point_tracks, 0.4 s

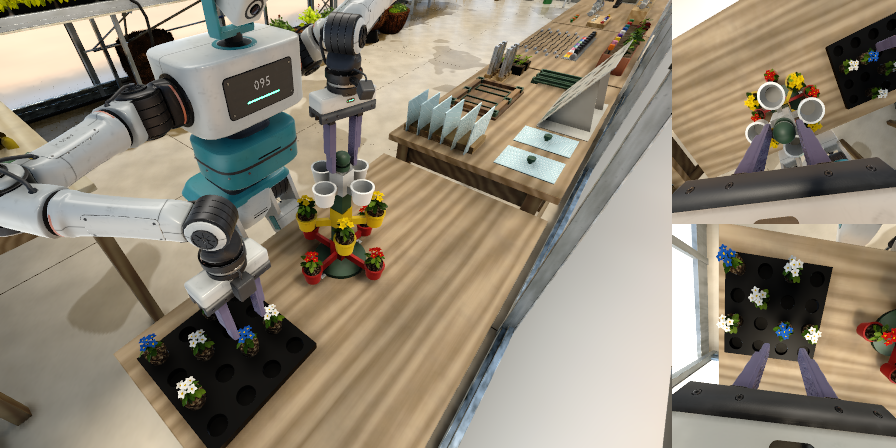R -172 184 647, 0 72 69, 65 -53 55, 53. L 13 -137 753, 0 72 70, -83 38 -40, 46. Base. Camera 749, 0 -72 -69
0: (232.1, 281.6, 0.563)
1: (229.9, 332.7, 0.627)
2: (260.0, 306.5, 0.667)
10: (342.0, 110.4, 0.670)
11: (328.6, 166.2, 0.740)
12: (353.0, 157.0, 0.767)
base: (0.000, 0.000, 0.000)

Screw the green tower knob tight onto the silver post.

0: (232.0, 281.5, 0.563)
1: (229.9, 332.6, 0.626)
2: (260.0, 306.5, 0.667)
10: (342.3, 110.3, 0.670)
11: (339.9, 170.1, 0.730)
12: (342.1, 153.5, 0.777)
